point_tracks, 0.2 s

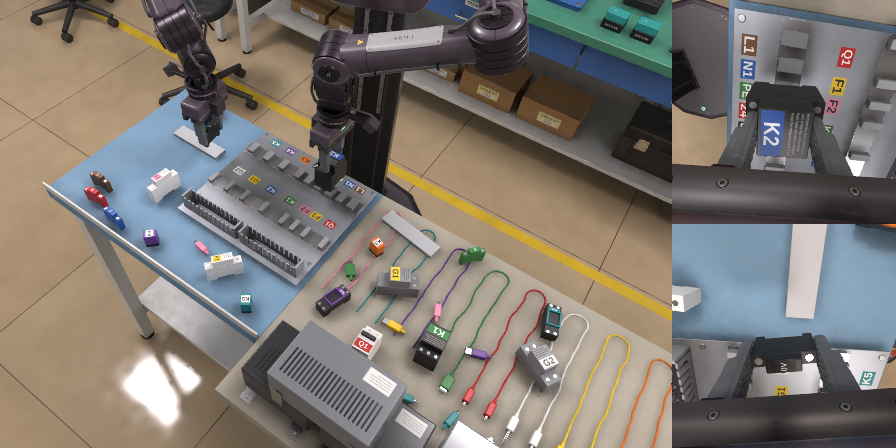R -298 -218 1295, -4 61 79, 44 -70 56, 53. L -11 -144 1221, -4 61 79, -53 66 -53, 43. Base. Camera 1813, 4 -60 -80
0: (201.9, 91.0, 1.200)
1: (200.9, 140.7, 1.275)
2: (218.3, 122.2, 1.316)
10: (332.3, 118.1, 1.126)
11: (322.6, 167.4, 1.205)
12: (337.7, 150.6, 1.238)
base: (0.000, 0.000, 0.000)

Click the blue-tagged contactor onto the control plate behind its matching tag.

0: (202.2, 91.1, 1.200)
1: (202.3, 139.5, 1.278)
2: (217.3, 123.4, 1.313)
10: (326.5, 118.4, 1.140)
11: (319.6, 165.9, 1.221)
12: (330.5, 150.9, 1.250)
